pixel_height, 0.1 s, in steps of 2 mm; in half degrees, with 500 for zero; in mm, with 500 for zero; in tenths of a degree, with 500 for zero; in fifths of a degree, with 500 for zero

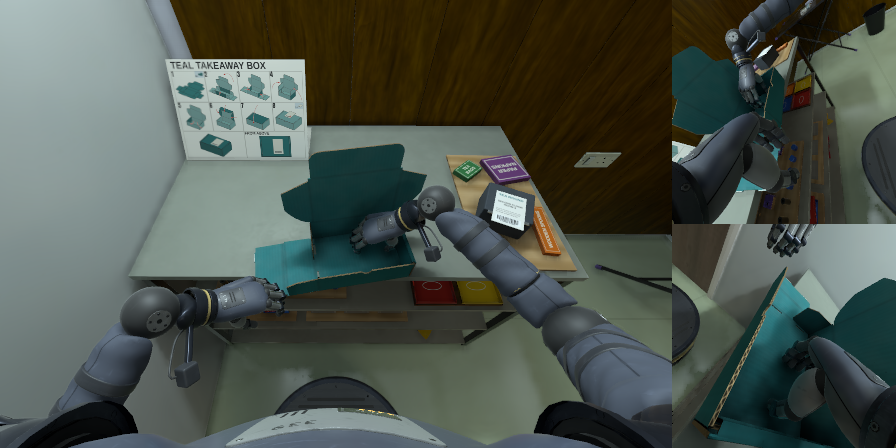R 98 621 371, -1 99 13, -100 -1 -4, 61, tips 14 9 124, 19 87 125, 4 84 125, -13 85 122, -27 87 109. L -148 577 181, 12 99 7, -87 14 -47, 41, tips 15 -19 125, 21 -74 126, 4 -74 125, -13 -75 122, -28 -77 109. Base. Head 0 54. Camera 1438, 0 81 59, 100 0 0

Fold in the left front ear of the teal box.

R373251403499499499497t500502501i501497501m500499500r500500500l500500500 L267321429499501500501t500500500i500500500m500500500r500500500l500501500 B500500500
